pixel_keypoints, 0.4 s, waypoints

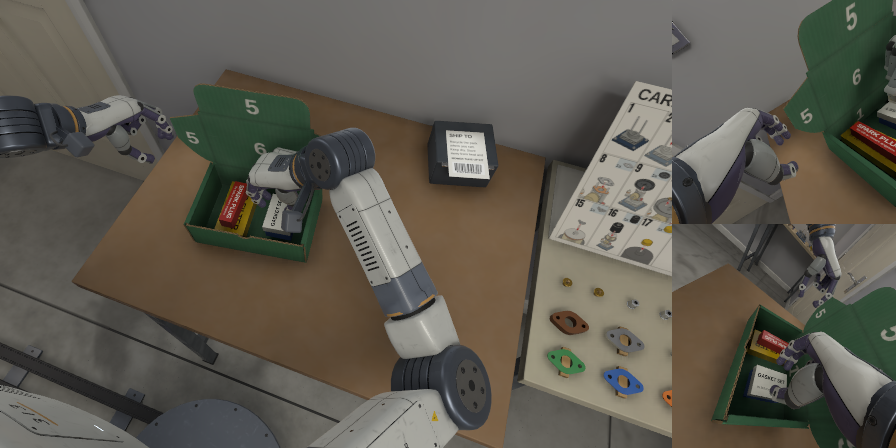R -106 -37 734, -6 42 91, -90 -42 14, 32, tips 15 22 125, 24 70 126, 7 69 125, -10 40 66, -21 39 59. L -326 -142 751, 29 38 88, -44 87 -23, 36, tips 15 -22 125, 24 -74 126, 6 -71 125, -10 -41 66, -21 -39 59. Camera 1513, 1 -49 -87

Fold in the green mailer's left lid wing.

R439417484444486482428464483t501509499i499493499m499495499r500500499l501500499 L288318542340394521348365521t500495499i500507499m500504499r500500500l500499499
